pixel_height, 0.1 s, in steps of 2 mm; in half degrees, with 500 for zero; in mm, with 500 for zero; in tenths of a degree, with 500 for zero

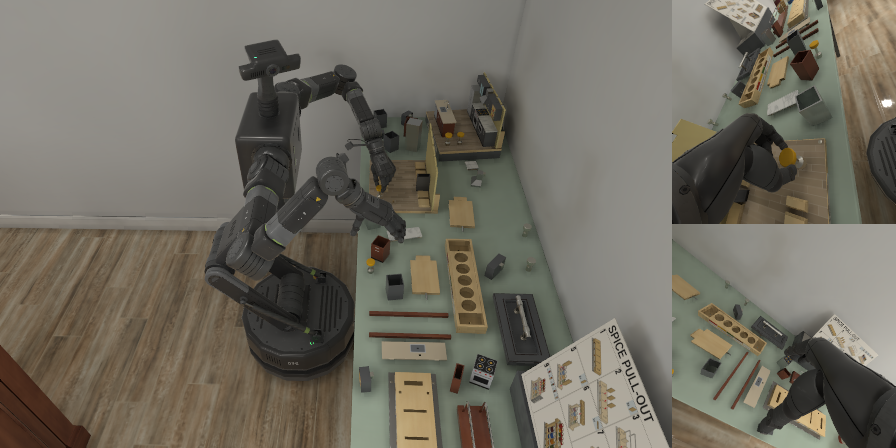R 72 902 902, 0 100 0, 100 0 -5, 96, tips 15 -12 123, 21 106 124, 4 106 125, -13 107 122, -28 104 102. L 126 1237 1482, 0 100 -1, -45 1 89, 13, tips 15 -27 124, 15 -66 125, 7 -45 63, -10 -42 56, -22 -42 51. Base. Camera 2124, -2 69 72, 100 3 0

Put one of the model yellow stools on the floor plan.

R376231611 L379187442500500500487t501485496i502515495m500500500r500501501l501500500
